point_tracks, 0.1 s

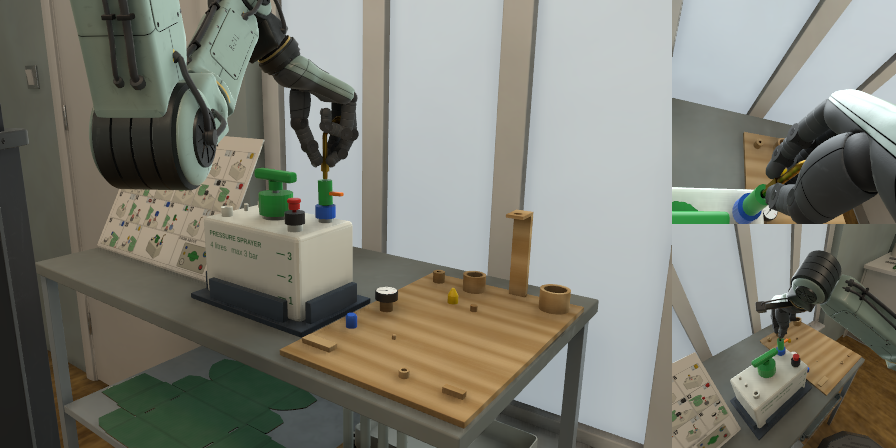R -19 -112 951, 4 95 31, 92 -16 35, 2, tips 20 43 148, 31 66 150, 8 64 150, -13 51 70. Base. Camera 385, -1 -97 -24
0: (319.7, 78.6, 0.914)
1: (317.0, 154.9, 0.948)
2: (329.7, 153.3, 0.955)
3: (0.020, 0.043, 0.148)
4: (0.031, 0.066, 0.150)
5: (0.008, 0.064, 0.150)
6: (-0.013, 0.051, 0.070)
base: (0.000, 0.000, 0.000)

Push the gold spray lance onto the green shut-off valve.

0: (319.7, 82.2, 0.916)
1: (317.7, 158.2, 0.949)
2: (329.1, 156.7, 0.956)
3: (0.020, 0.047, 0.147)
4: (0.030, 0.063, 0.149)
5: (0.008, 0.062, 0.149)
6: (-0.014, 0.051, 0.070)
